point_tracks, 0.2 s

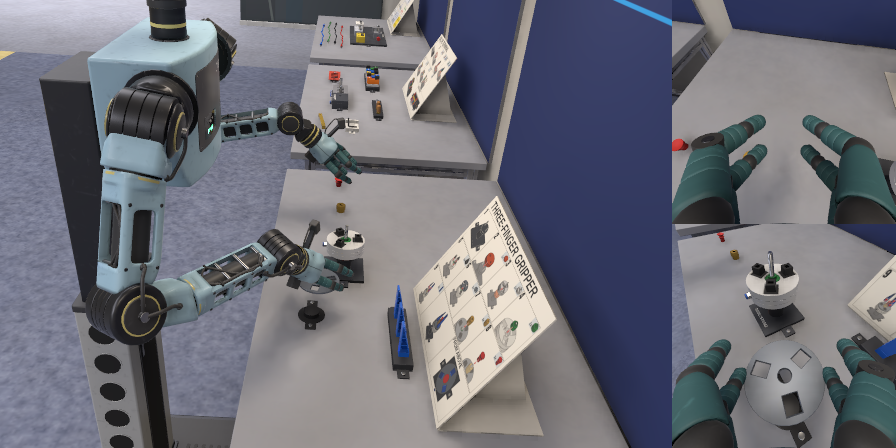R -34 105 1302, 34 23 91, 87 29 -40, 110, tips 19 -63 131, 19 63 131, -19 52 134, -19 -51 134. L 38 -144 1593, 69 55 46, 18 50 -85, 37, tips 19 27 131, 19 -27 131, -19 -27 131, -19 27 131. Base. Camera 837, 6 -86 -50
0: (298.0, 261.1, 1.193)
1: (294.5, 261.4, 1.328)
2: (345.5, 280.3, 1.277)
3: (0.019, -0.063, 0.131)
4: (0.019, 0.063, 0.131)
5: (-0.019, 0.052, 0.134)
6: (-0.019, -0.051, 0.134)
10: (317.3, 142.0, 1.537)
11: (351.1, 174.0, 1.568)
12: (346.9, 165.0, 1.617)
13: (0.019, 0.027, 0.131)
14: (0.019, -0.027, 0.131)
15: (-0.019, -0.027, 0.131)
16: (-0.019, 0.027, 0.131)
base: (0.000, 0.000, 0.000)

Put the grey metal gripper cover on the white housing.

0: (306.5, 227.9, 1.215)
1: (308.1, 230.6, 1.351)
2: (355.7, 250.4, 1.289)
5: (-0.019, 0.037, 0.136)
6: (-0.019, -0.037, 0.136)
10: (317.4, 142.1, 1.538)
11: (351.2, 174.0, 1.569)
12: (347.0, 165.1, 1.618)
15: (-0.019, -0.027, 0.132)
